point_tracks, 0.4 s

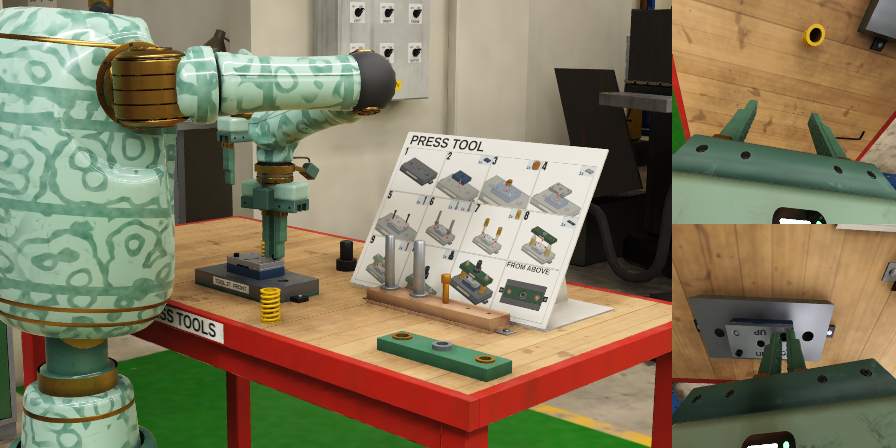R -107 46 1807, -1 99 17, 86 10 -50, 9. L -181 -95 2098, 0 98 18, -73 12 -68, 72. Base. Camera 439, 0 -98 -18
0: (273.9, 180.9, 1.787)
1: (266.8, 248.6, 1.815)
2: (280.5, 250.4, 1.800)
10: (244.8, 116.0, 2.077)
11: (227.2, 177.7, 2.067)
12: (263.1, 173.8, 2.129)
base: (0.000, 0.000, 0.000)

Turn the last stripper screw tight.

0: (274.5, 181.1, 1.788)
1: (274.3, 248.6, 1.818)
2: (274.4, 250.9, 1.798)
10: (245.0, 116.1, 2.077)
11: (227.4, 177.8, 2.067)
12: (263.3, 173.9, 2.129)
